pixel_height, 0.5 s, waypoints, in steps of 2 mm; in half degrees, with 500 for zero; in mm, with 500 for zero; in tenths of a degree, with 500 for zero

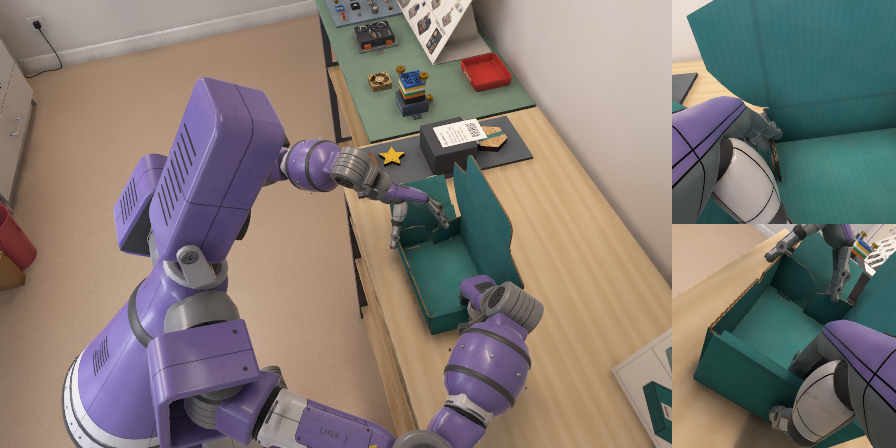R 173 998 560, 0 100 0, -21 0 98, 4, tips 16 40 121, 20 59 124, 4 60 124, -13 62 120. L 88 975 758, 19 88 -44, -92 0 -40, 96, tips 15 16 121, 22 -110 122, 3 -107 125, -12 -109 120. Base. Camera 1898, -8 77 63, 100 10 0

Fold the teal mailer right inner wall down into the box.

R470315450500500500496t501511496i500493498m500497499r500500501 L417229464514516510500t500503496i484495493m513495495r500494497 B500500500
